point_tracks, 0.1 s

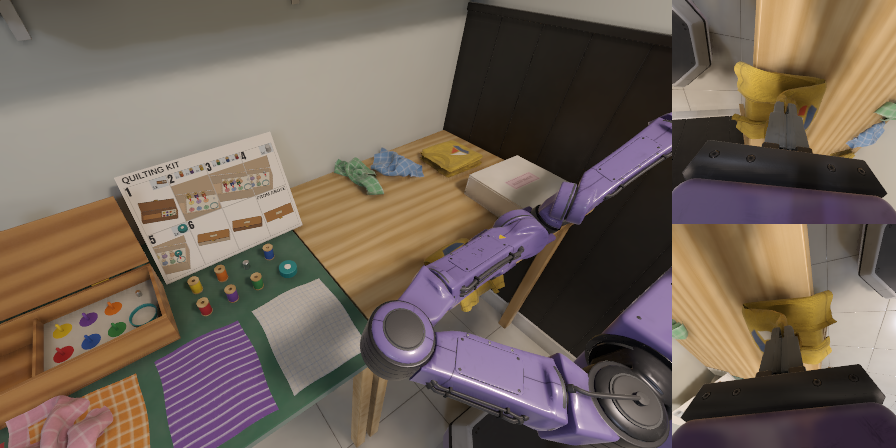R 427 62 863, -31 51 80, 45 82 -35, 4. L 326 107 817, -10 42 90, -54 -78 30, 4. Base. Camera 717, -2 -74 -67
0: (536.5, 223.4, 0.767)
1: (496.7, 243.1, 0.867)
2: (502.5, 250.9, 0.858)
10: (493.5, 249.7, 0.708)
11: (464.3, 262.6, 0.820)
12: (470.9, 270.7, 0.813)
base: (0.000, 0.000, 0.000)

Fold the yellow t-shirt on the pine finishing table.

0: (542.8, 239.4, 0.769)
1: (501.3, 255.7, 0.870)
2: (506.9, 263.8, 0.862)
10: (500.8, 266.5, 0.710)
11: (469.5, 275.6, 0.823)
12: (475.9, 283.9, 0.816)
